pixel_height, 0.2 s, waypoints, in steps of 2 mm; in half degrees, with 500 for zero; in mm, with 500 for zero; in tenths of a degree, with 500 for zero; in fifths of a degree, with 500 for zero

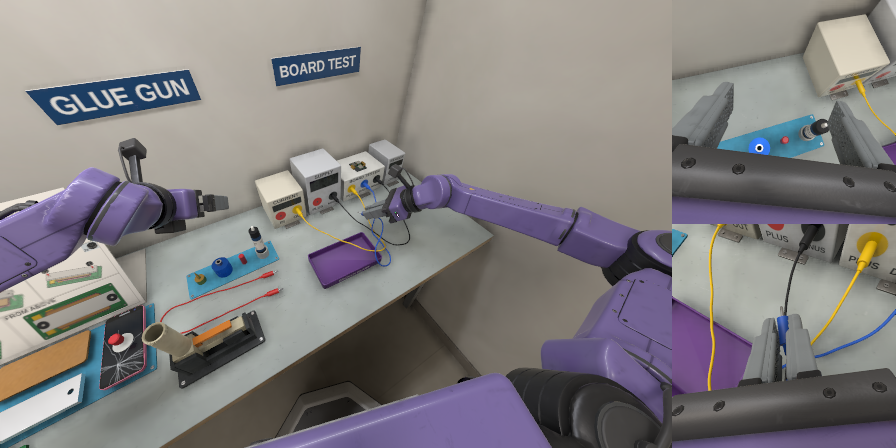R 100 476 475, -70 65 31, 41 1 91, 12. L -292 326 349, -6 67 74, 100 0 9, 94. Base. Head -13 48. Camera 1333, 0 74 67, 100 0 0

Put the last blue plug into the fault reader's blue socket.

R383198429500520499488 L198203503 B500500500
